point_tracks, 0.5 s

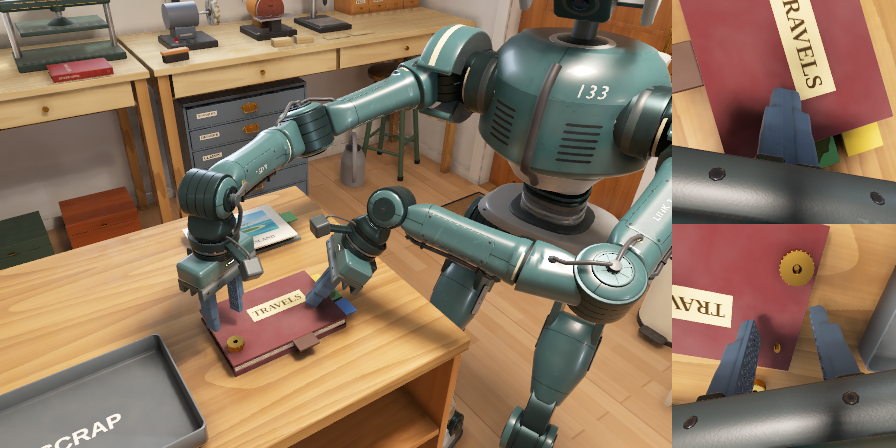R -170 135 794, -1 83 55, -54 46 -71, 40. L -36 123 863, -58 71 40, -9 -54 83, 0. Base. Camera 617, 1 -84 -55
0: (214.9, 248.1, 0.727)
1: (237.1, 300.4, 0.815)
2: (209.9, 323.3, 0.772)
10: (356.1, 246.8, 0.815)
11: (312.8, 293.0, 0.871)
12: (313.5, 300.9, 0.854)
base: (0.000, 0.000, 0.000)

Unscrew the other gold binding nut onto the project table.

0: (222.9, 264.9, 0.699)
1: (251.6, 322.9, 0.776)
2: (211.6, 335.2, 0.755)
10: (355.6, 248.7, 0.817)
11: (312.8, 294.7, 0.873)
12: (313.5, 302.7, 0.857)
